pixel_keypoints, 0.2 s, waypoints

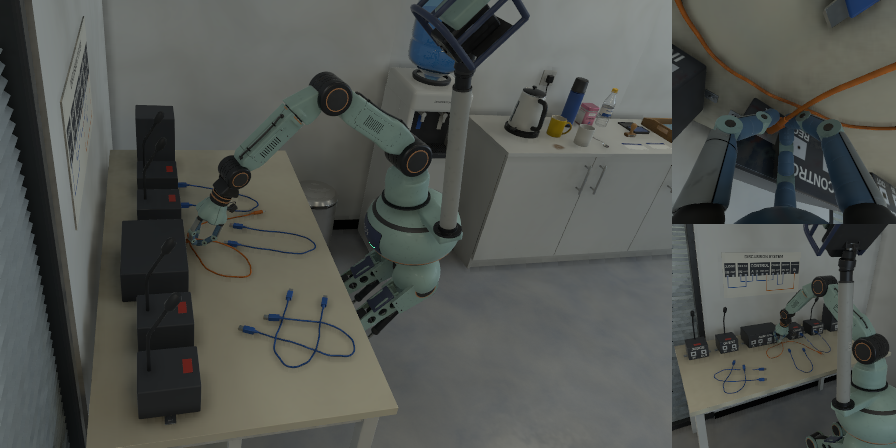R -415 48 1716, -52 77 37, 37 59 -71, 5, tips 0 -15 146, 5 5 144, -6 7 144. Base. Camera 1821, 14 -83 -54

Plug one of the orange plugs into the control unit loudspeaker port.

R374476498356518499358528496t500522487i477485481m519485484 B500500500
